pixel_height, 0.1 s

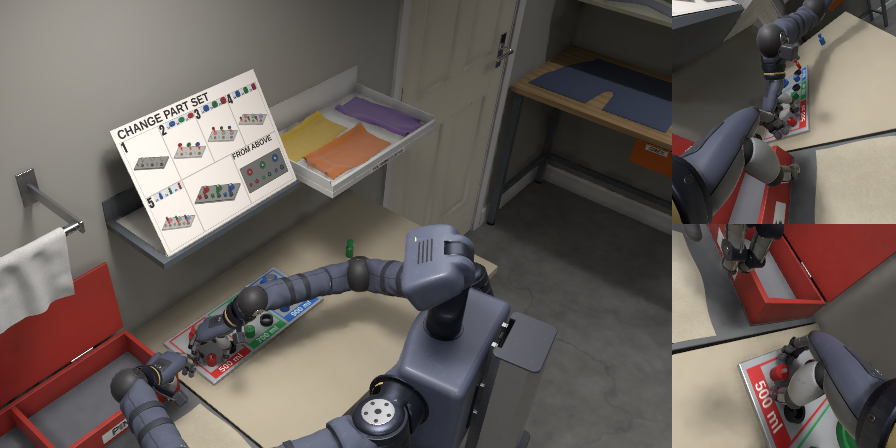R -258 1397 1213, -2 100 -1, -100 -2 4, 43, tips 15 18 125, 24 76 126, 6 76 125, -10 41 60, -22 40 55. L -302 1314 1056, 9 97 24, -33 26 -91, 50, tips 15 -14 124, 23 -79 125, 6 -80 125, -10 -40 66, -21 -39 59. Base. Camera 1431, 3 62 79, 100 -4 0

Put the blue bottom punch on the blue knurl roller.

R211356035500500500502t500499500i500501500m500501500r500501503l501499504 L180384117500500500501t500500500i500500500r500500499l500500500 B500500500
